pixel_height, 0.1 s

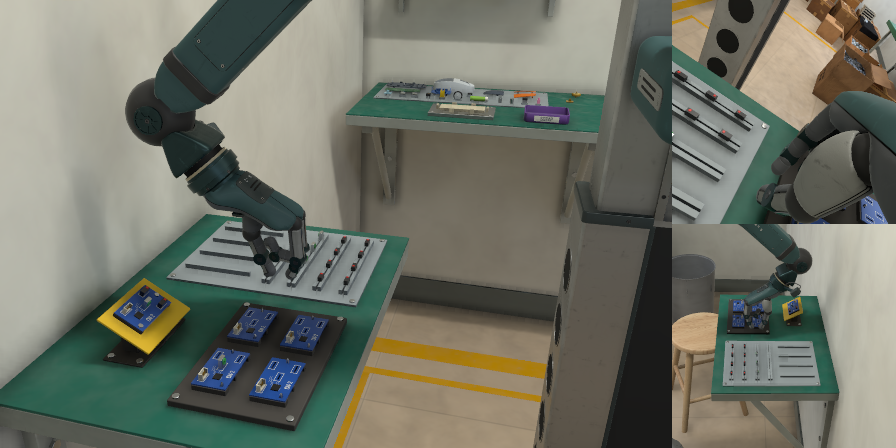R -70 379 704, 6 99 13, 95 -2 -32, 5, tips 15 32 124, 15 61 125, 7 44 74. Base. Camera 427, 0 41 91, 100 0 0

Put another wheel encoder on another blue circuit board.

R279268048500500500499t500500500i500500501m500500500 B443500500
